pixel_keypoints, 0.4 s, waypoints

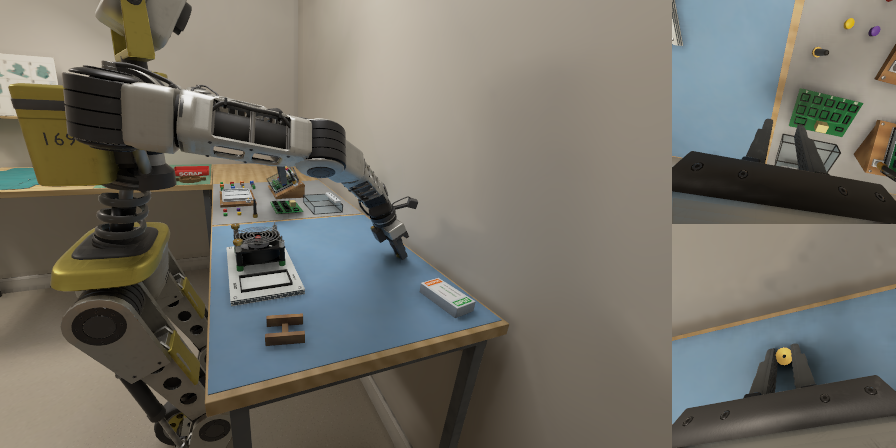R 187 83 878, 43 77 48, 34 35 -87, 20. L -191 -161 1088, 9 91 40, -34 -35 87, 31. Base. Camera 399, 5 -93 -36

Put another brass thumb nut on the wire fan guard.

R503453450514502458520505480 L441381500 B500500500
